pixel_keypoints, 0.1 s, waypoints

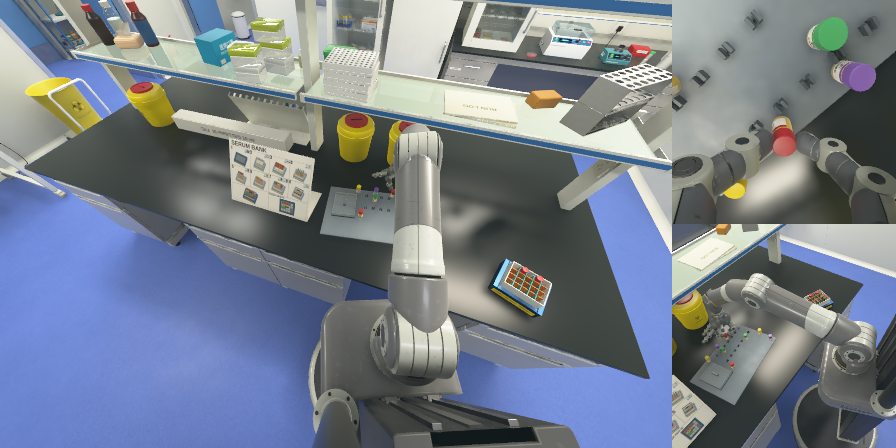R 288 -169 1110, -3 51 86, -57 -71 40, 18, tips 0 -21 176, 30 124 157, 0 20 178, -30 120 162. Base. Camera 892, 0 -56 -83

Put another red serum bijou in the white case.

R565417483559446488556441482t500510497i500489508m500486495r500492506 B500500499
